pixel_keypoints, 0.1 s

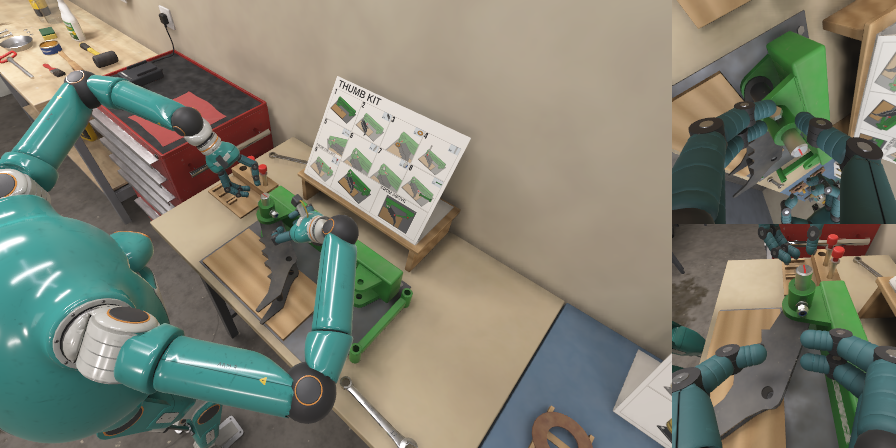R -126 1 950, -58 -7 81, 69 -56 45, 28, tips 0 -23 129, 12 22 131, -12 22 131. L -240 -108 1061, 52 60 61, 81 -58 -12, 22, tips 0 19 145, 12 -15 146, -12 -24 146. Base. Camera 900, 0 -66 -75

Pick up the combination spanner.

R473496458446514470457499468t500500500i500500500m500500500 L383369490414419487399432479t500501501i500496501m500504500 B500500500
